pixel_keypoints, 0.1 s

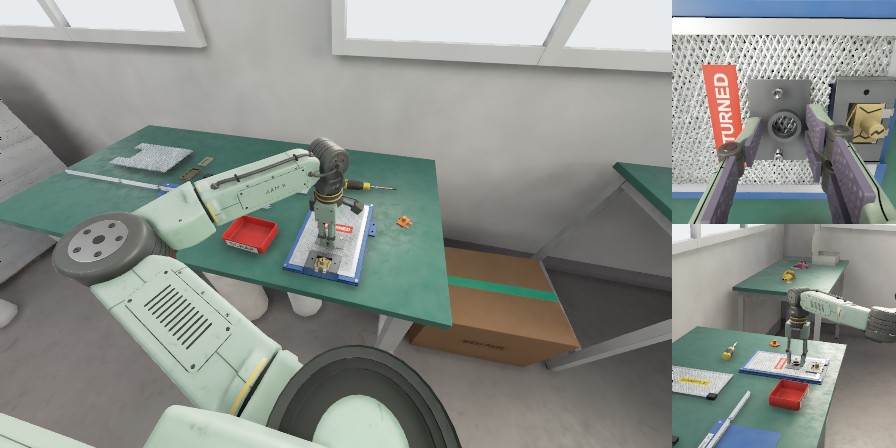R -17 33 643, 0 68 73, -24 71 -66, 41. Base. Head 13 47. Camera 531, 0 -68 -73

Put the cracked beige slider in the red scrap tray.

R492465488 B500500500
